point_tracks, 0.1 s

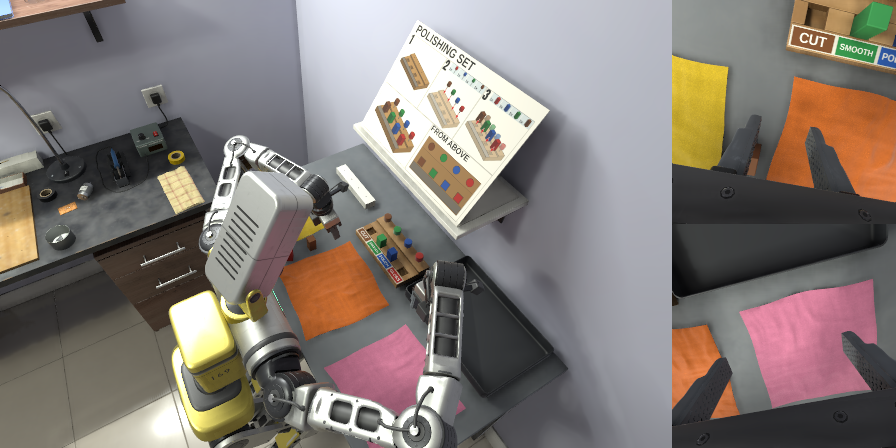R 223 236 980, 1 63 78, 48 68 -55, 110. L -12 16 1277, 22 53 82, 46 69 -56, 45. Base. Camera 1881, -1 -63 -78
0: (438.6, 298.0, 0.887)
1: (413.0, 301.0, 1.016)
2: (446.1, 345.8, 0.944)
10: (321.7, 206.4, 1.179)
11: (336.1, 235.6, 1.259)
12: (326.4, 220.9, 1.296)
base: (0.000, 0.000, 0.000)

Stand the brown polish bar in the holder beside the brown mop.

0: (438.6, 298.0, 0.887)
1: (413.1, 301.0, 1.017)
2: (446.2, 345.8, 0.945)
10: (311.1, 206.2, 1.184)
11: (322.4, 237.3, 1.263)
12: (313.1, 222.5, 1.299)
